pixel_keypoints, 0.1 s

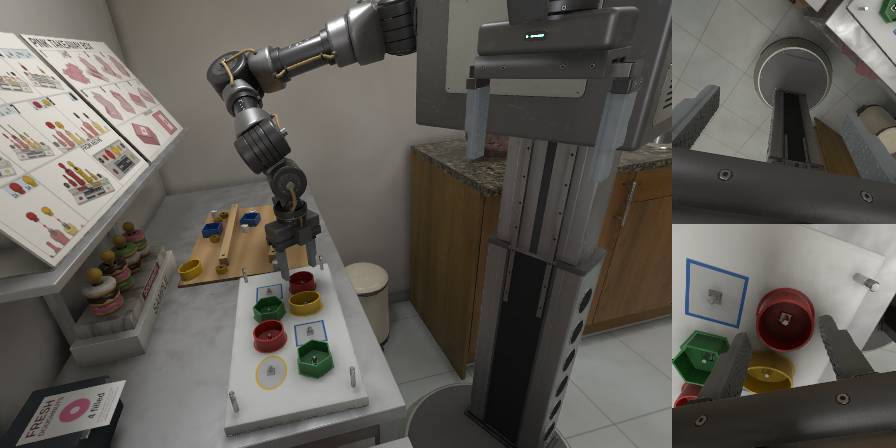R -83 97 802, 8 90 44, 76 -34 56, 62. L 193 -68 356, 8 90 44, -61 -30 73, 110. Base. Camera 506, -8 -90 -44

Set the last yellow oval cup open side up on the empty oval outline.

R440482503428567502463539518 L713190500 B500500500
